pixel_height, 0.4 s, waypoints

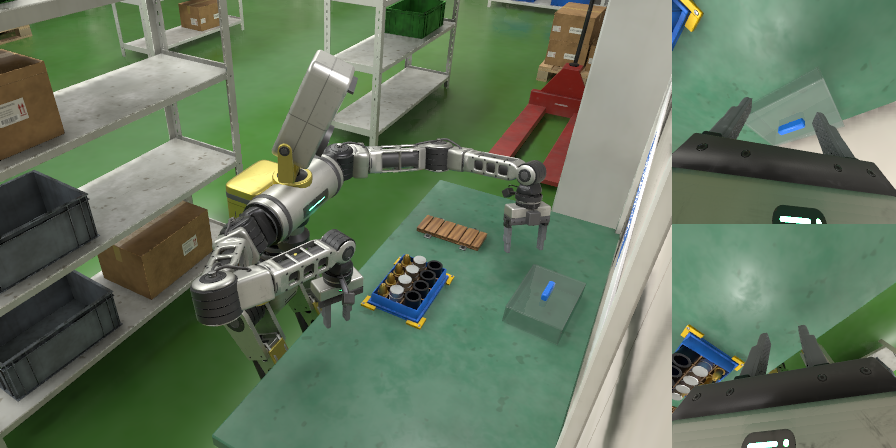R 10 917 942, 0 100 0, -87 0 -49, 40. L 527 916 1227, 3 97 -25, 99 1 15, 86. Base. Camera 1059, 1 57 82, 100 -1 0

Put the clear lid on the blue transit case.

R336317142 L539259140493449496500 B500500500
